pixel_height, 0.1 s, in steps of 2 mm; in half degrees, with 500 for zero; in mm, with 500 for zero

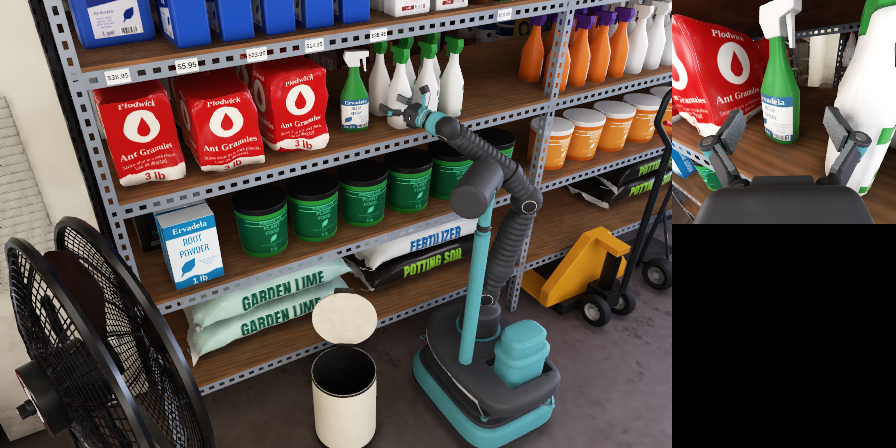R 159 662 1789, -77 -19 61, 62 0 78, 96. Camera 1917, -2 54 84, 100 3 0

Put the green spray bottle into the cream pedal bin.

R388094639
